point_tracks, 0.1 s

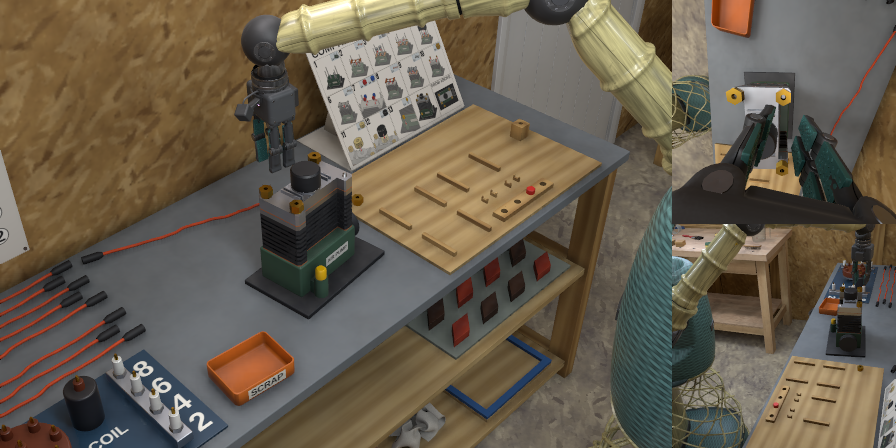R -113 -129 1639, 2 78 62, -58 -50 64, 34. Camera 1197, -1 -79 -62
0: (269.9, 97.0, 1.565)
1: (281.8, 160.0, 1.622)
2: (266.3, 147.1, 1.657)

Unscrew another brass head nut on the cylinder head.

0: (260.9, 107.0, 1.552)
1: (270.0, 171.1, 1.607)
2: (260.1, 156.0, 1.646)
